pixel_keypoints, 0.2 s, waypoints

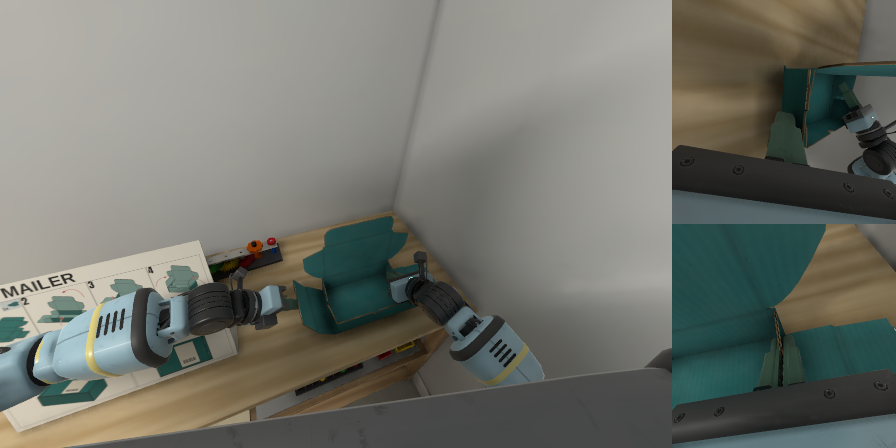R 171 155 685, -27 -8 96, 95 -22 24, 2. L -101 202 563, 60 24 76, 74 -53 -42, 0. Base. Head -6 43. Camera 617, 0 -73 -68

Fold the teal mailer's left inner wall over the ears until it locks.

R578596503552575503556573500 L441604500483601497476608502 B500500500
